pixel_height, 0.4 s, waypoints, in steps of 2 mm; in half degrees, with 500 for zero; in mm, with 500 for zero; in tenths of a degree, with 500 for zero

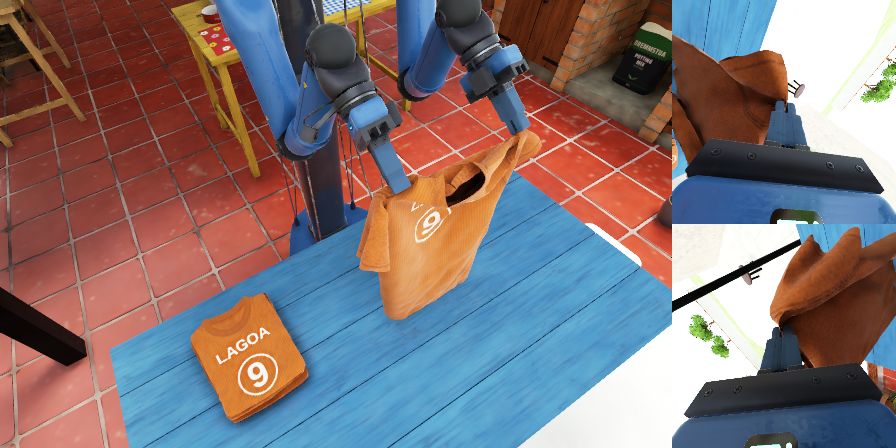R 65 424 403, 42 60 -68, -7 77 64, 3. L 287 439 545, 44 60 -67, 52 -78 -35, 2. Base. Camera 1676, -6 79 61, 100 7 0

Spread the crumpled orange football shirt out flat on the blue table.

R398165645487496499497 L524106636492503491499 B500500500
